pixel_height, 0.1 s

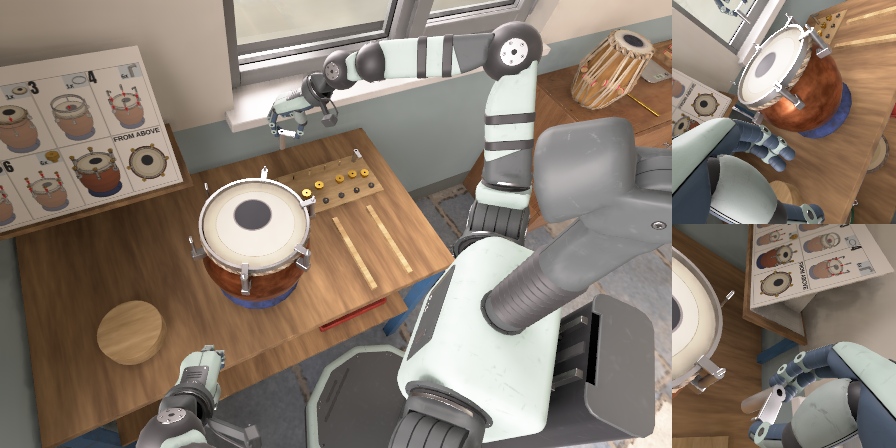R -25 644 654, 0 100 0, -99 0 17, 30, tips 13 18 105, 20 61 106, 5 59 105, -8 36 46. L -105 689 131, 3 100 0, 9 0 -100, 43, tips 13 -12 105, 20 -67 105, 5 -67 105, -8 -34 55. Base. Camera 1012, 11 83 54, 99 -13 0

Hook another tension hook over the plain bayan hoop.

R266145371500481500485t501511498i498491498m500496499r500500500 L214382322500500500499t500500500i500500500m500499500r500500500 B500500500
